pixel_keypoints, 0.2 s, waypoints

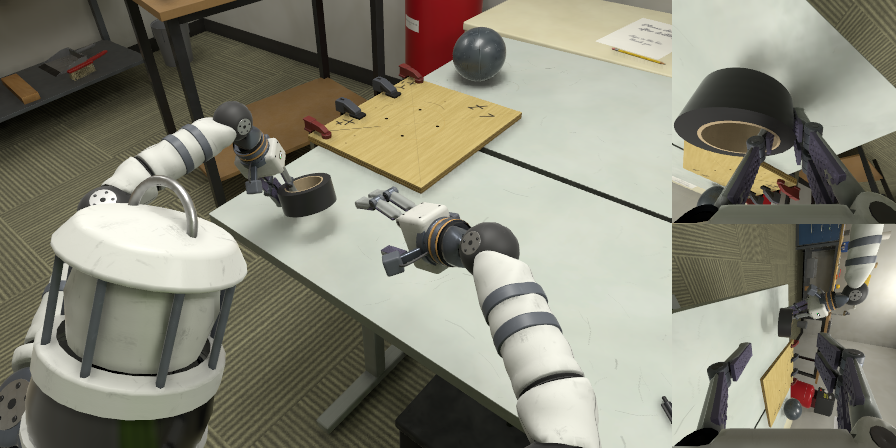R 70 3 859, -49 -12 86, -35 -88 -32, 80. L -105 -65 1161, 33 50 80, -94 12 31, 21. Camera 1501, -8 -76 -64

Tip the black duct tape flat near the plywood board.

R593520499554543500533459499 L424403538438439543447439550
